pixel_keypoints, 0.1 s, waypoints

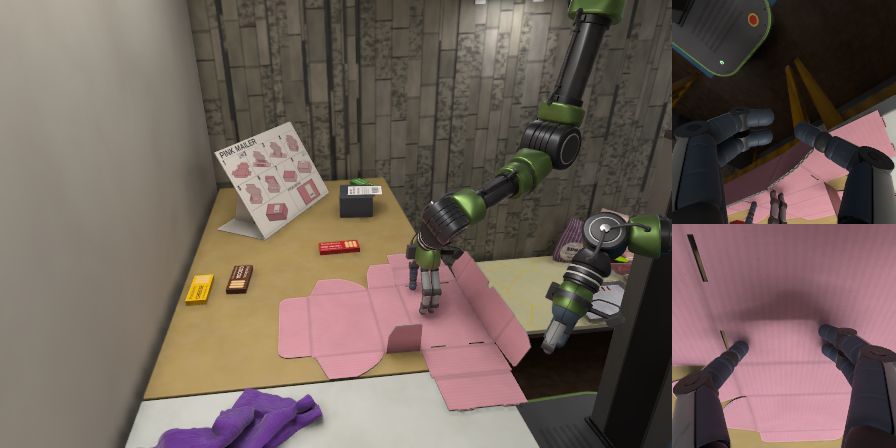R 198 168 1072, -5 91 40, 18 40 -90, 80, tips 0 -49 146, 12 46 147, -12 50 147. L 412 238 874, -12 86 49, -64 31 -71, 20, tips 0 19 129, 12 -18 131, -12 -18 131. Base. Camera 643, -4 -90 -43

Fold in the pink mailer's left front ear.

R591543509576592511593629507t500500500i500498501m500501501 L736606508710688504716670509t500500500i500499500m500499500 B500500500
